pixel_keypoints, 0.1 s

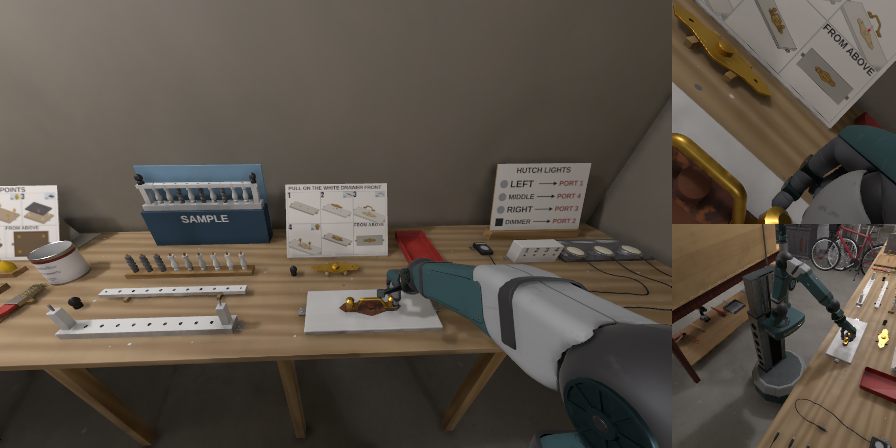R 171 228 684, 0 85 52, -1 -52 85, 16, tips 12 25 125, 17 69 125, 7 44 69. Base. Head 12 31. Camera 1453, 0 -86 -52

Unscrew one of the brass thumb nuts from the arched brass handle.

R560566500555614510554606490t503513497i499487497m500500500 B500500500
